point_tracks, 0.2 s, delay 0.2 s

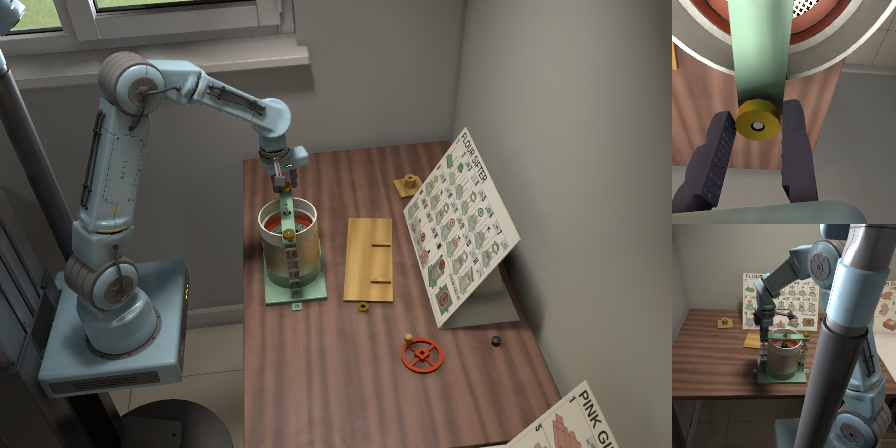R -139 -89 1511, 3 75 66, -91 29 -29, 34. Camera 1153, -4 -75 -67
0: (272.3, 144.5, 1.432)
1: (287.8, 182.7, 1.519)
2: (266.6, 189.0, 1.504)

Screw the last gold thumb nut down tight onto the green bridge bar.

0: (276.4, 146.7, 1.425)
1: (285.4, 181.5, 1.523)
2: (277.2, 195.2, 1.485)
